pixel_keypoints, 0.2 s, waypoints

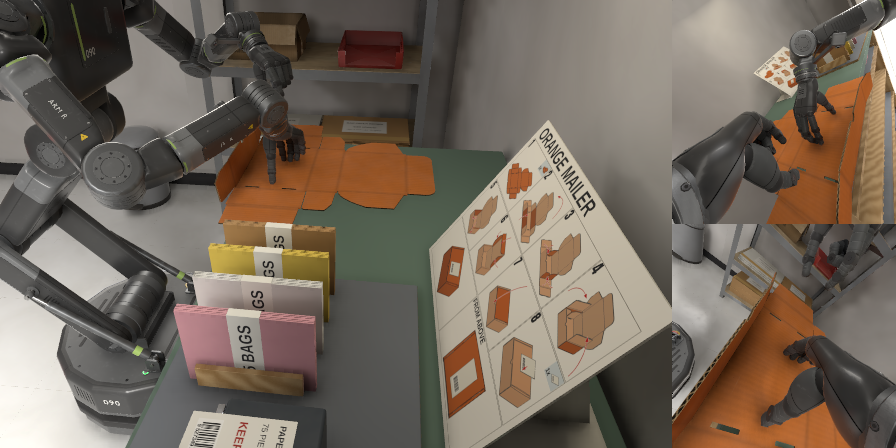R -132 -134 1142, 0 82 58, 20 -56 80, 94, tips 15 -9 124, 21 101 125, 5 100 125, -12 102 122, -28 101 104. L -151 -310 1209, 23 94 27, -55 -11 83, 28, tips 15 -17 125, 15 -76 126, 7 -44 75, -10 -40 66, -22 -39 59. Base. Camera 1370, 1 -83 -56

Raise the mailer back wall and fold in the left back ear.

R439345503436433503449402499t500500500i500501500m500498501r500501500l500501500 L448234513457309512463307516t500496499i500505500m500500500r500500500l500500500 B500500500
